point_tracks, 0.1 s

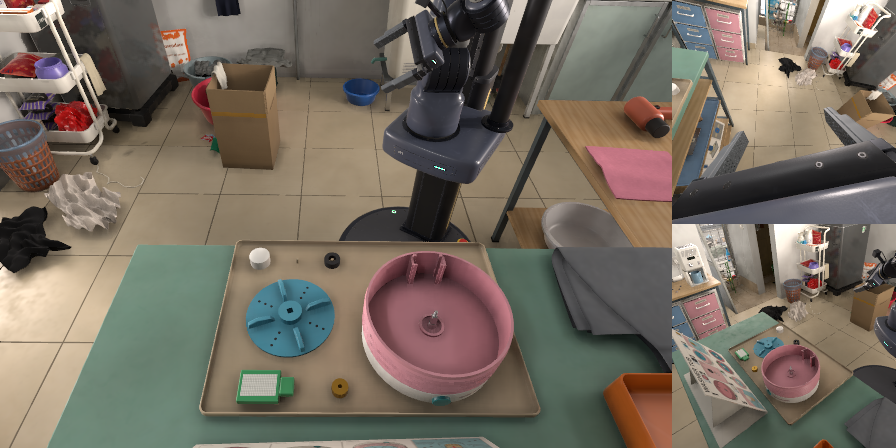R 105 -347 885, -80 27 53, -10 -94 32, 110. Base. Camera 652, 2 -70 -71
0: (434.7, 35.0, 0.821)
1: (387.6, 88.5, 0.864)
2: (379.2, 39.8, 0.906)
base: (0.000, 0.000, 0.000)

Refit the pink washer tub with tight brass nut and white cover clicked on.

0: (434.9, 35.0, 0.821)
1: (387.8, 88.6, 0.864)
2: (379.4, 39.8, 0.906)
